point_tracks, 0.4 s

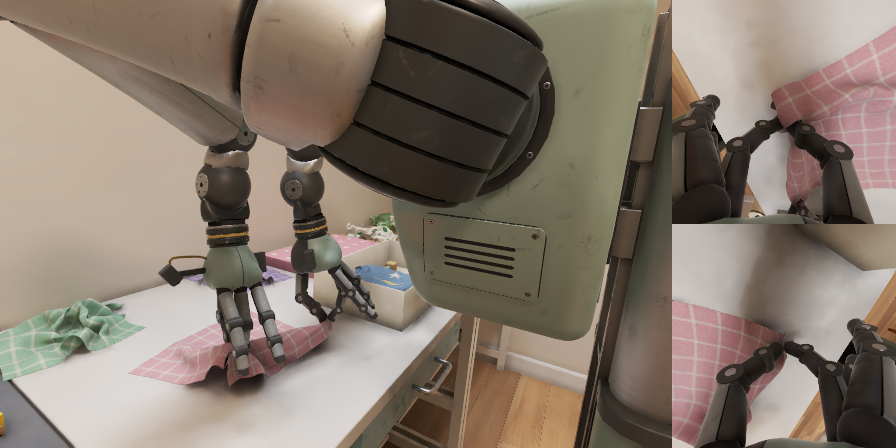R -16 162 683, 18 97 16, 97 -15 -16, 0, tips 0 -10 145, 23 77 145, 0 7 147, -23 84 143. L -143 177 542, 8 100 1, -59 4 81, 0, tips 0 11 144, 23 -78 145, 0 -6 147, -23 -88 141. Base. Camera 352, 5 -98 -19
0: (313.8, 248.8, 0.664)
1: (320.9, 312.3, 0.685)
2: (331.6, 311.1, 0.682)
3: (0.000, -0.010, 0.145)
4: (0.023, 0.077, 0.145)
5: (0.000, 0.007, 0.147)
6: (-0.023, 0.084, 0.143)
10: (229.3, 262.3, 0.542)
11: (233.6, 343.2, 0.551)
12: (238.8, 346.2, 0.534)
13: (0.000, 0.011, 0.144)
14: (0.023, -0.078, 0.145)
15: (0.000, -0.006, 0.147)
16: (-0.023, -0.088, 0.141)
base: (0.000, 0.000, 0.000)

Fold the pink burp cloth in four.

0: (316.7, 252.1, 0.660)
1: (324.4, 315.7, 0.682)
2: (335.1, 314.4, 0.679)
3: (0.000, 0.006, 0.137)
4: (0.023, 0.078, 0.145)
5: (0.000, -0.018, 0.133)
6: (-0.023, 0.089, 0.139)
10: (232.0, 265.1, 0.540)
11: (236.7, 346.6, 0.547)
12: (242.0, 349.5, 0.531)
13: (0.000, -0.003, 0.138)
15: (0.000, 0.017, 0.133)
16: (-0.023, -0.087, 0.141)
